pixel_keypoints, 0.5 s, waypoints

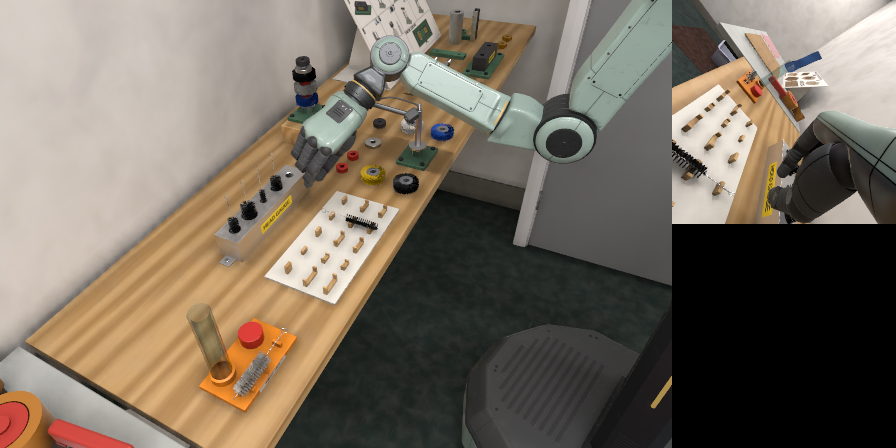R -41 -93 982, -37 68 64, -57 38 -73, 6, tips 19 39 149, 21 74 150, 8 53 89, -13 48 80. Base. Camera 684, -7 -74 -67

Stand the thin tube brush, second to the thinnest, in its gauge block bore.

R475367557488448527479455529t500500500i500500500m500500499r500500500 B500500500
